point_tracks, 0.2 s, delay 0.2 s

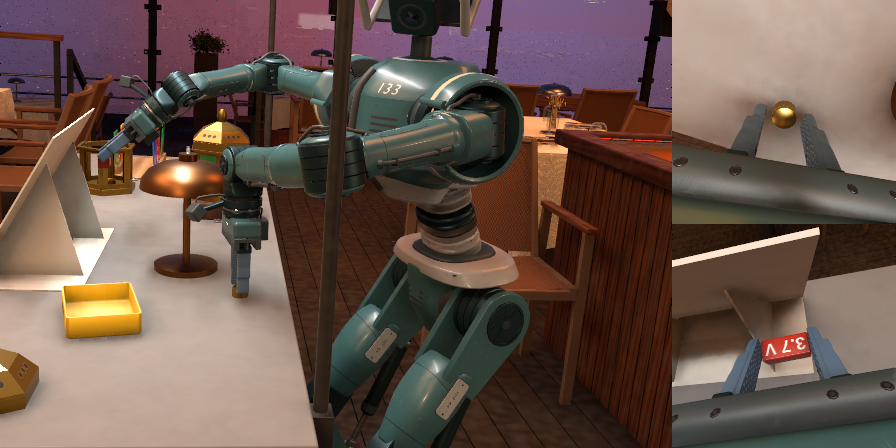R -486 -150 1745, -77 64 1, -20 -25 95, 51. L -168 101 1445, -5 97 25, -31 -25 92, 40. Base. Camera 485, 6 -97 -24
0: (147.8, 115.4, 1.744)
1: (103.1, 154.9, 1.711)
2: (105.3, 149.1, 1.778)
10: (240.4, 214.0, 1.415)
11: (235.6, 275.4, 1.472)
12: (242.4, 286.2, 1.417)
base: (0.000, 0.000, 0.000)

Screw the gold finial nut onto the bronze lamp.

0: (147.9, 115.3, 1.743)
1: (103.3, 154.4, 1.716)
2: (105.2, 149.4, 1.774)
10: (240.3, 219.0, 1.418)
11: (235.2, 280.0, 1.475)
12: (242.0, 291.1, 1.420)
